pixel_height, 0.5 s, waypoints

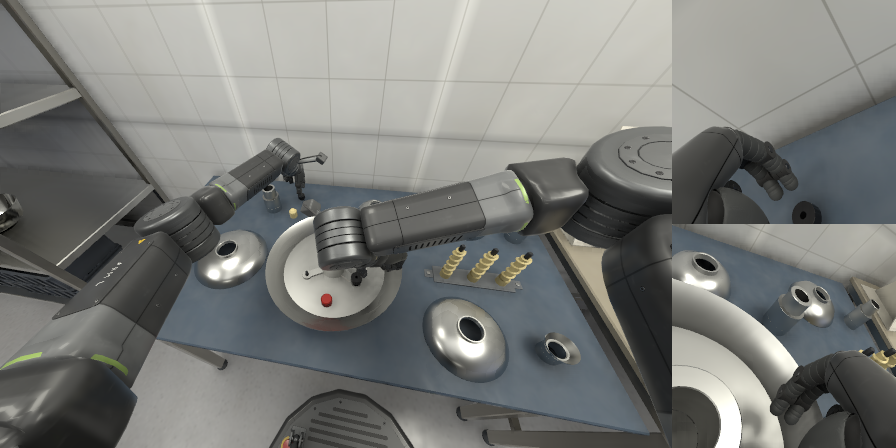R 70 428 263, -1 100 0, 77 0 64, 34, tips 16 21 124, 24 69 125, 6 70 125, -10 40 66, -21 39 59. L -140 505 632, 0 100 0, 8 0 -100, 33, tips 15 -23 124, 24 -71 126, 6 -71 125, -10 -41 66, -21 -39 59. Base. Head 10 39. Camera 554, -2 74 67, 100 3 0

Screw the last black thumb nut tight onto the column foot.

R356272126500413500497t499502500m500501500r500500500l500500500 L299188050500500500499t500500500i500500500m500500500r500500500l499500499 B500500500
